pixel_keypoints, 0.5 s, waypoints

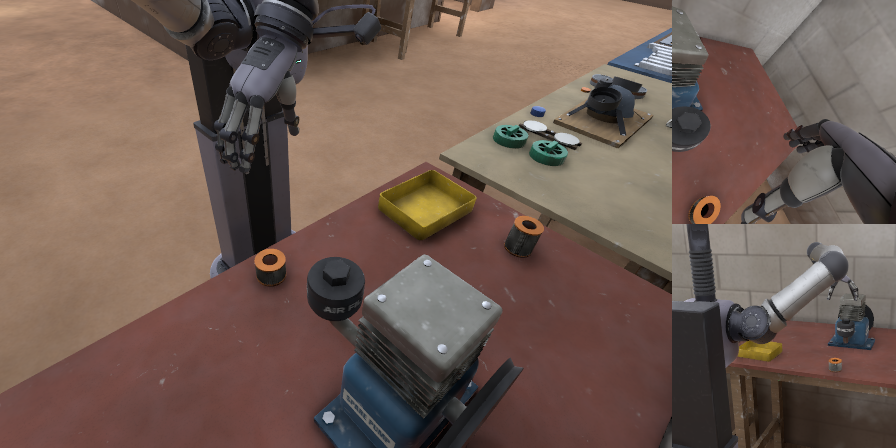R -80 -96 471, -5 75 67, -53 55 -65, 81, tips 13 -10 103, 18 89 104, 3 90 105, -11 90 102. Camera 532, 5 -75 -66

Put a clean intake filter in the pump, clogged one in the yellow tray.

R492333428511449444461518435t500500500
